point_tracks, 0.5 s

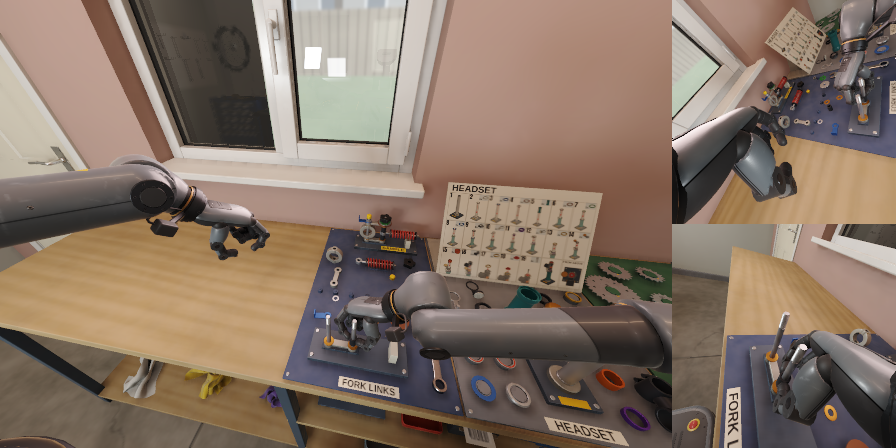R 39 268 518, -21 92 34, -71 -38 60, 5, tips 17 31 107, 25 58 109, 6 45 64, -14 43 56. L -200 61 493, 1 81 58, -79 37 -50, 13, tips 17 -25 108, 26 -67 109, 6 -44 75, -13 -40 67. Base. Camera 568, 0 -81 -58
0: (364.8, 297.1, 0.477)
1: (355.8, 342.7, 0.510)
2: (347.8, 335.3, 0.525)
3: (0.017, 0.031, 0.107)
4: (0.025, 0.058, 0.109)
5: (0.006, 0.045, 0.064)
6: (-0.014, 0.043, 0.056)
10: (228.3, 203.6, 0.424)
11: (236.4, 253.9, 0.485)
12: (251.3, 247.5, 0.502)
13: (0.017, -0.025, 0.108)
14: (0.026, -0.067, 0.109)
15: (0.006, -0.044, 0.075)
16: (-0.013, -0.040, 0.067)
base: (0.000, 0.000, 0.000)

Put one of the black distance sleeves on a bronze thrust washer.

0: (364.3, 300.3, 0.481)
1: (355.9, 345.5, 0.514)
2: (347.1, 337.4, 0.530)
3: (0.017, 0.028, 0.107)
4: (0.025, 0.061, 0.109)
6: (-0.013, 0.043, 0.056)
10: (228.1, 203.7, 0.423)
11: (236.2, 254.1, 0.485)
12: (251.2, 247.6, 0.501)
